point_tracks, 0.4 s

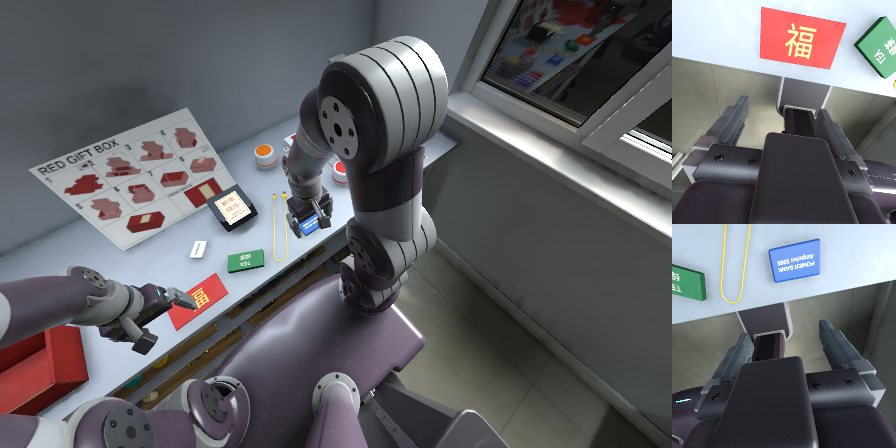R -66 -4 649, 0 50 87, 78 -54 31, 94. L -376 213 519, 0 50 86, 78 -54 31, 94. Base. Camera 711, 0 -50 -86
0: (307.0, 195.8, 0.545)
1: (294.6, 232.7, 0.632)
2: (327.6, 211.0, 0.667)
10: (125.6, 307.5, 0.416)
11: (192.2, 301.2, 0.537)
12: (141.0, 335.2, 0.501)
base: (0.000, 0.000, 0.000)

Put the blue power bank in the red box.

0: (306.7, 196.0, 0.545)
1: (294.4, 232.9, 0.631)
2: (327.5, 211.0, 0.666)
10: (125.1, 308.0, 0.415)
11: (191.9, 301.4, 0.537)
12: (140.8, 335.5, 0.501)
base: (0.002, -0.047, 0.002)
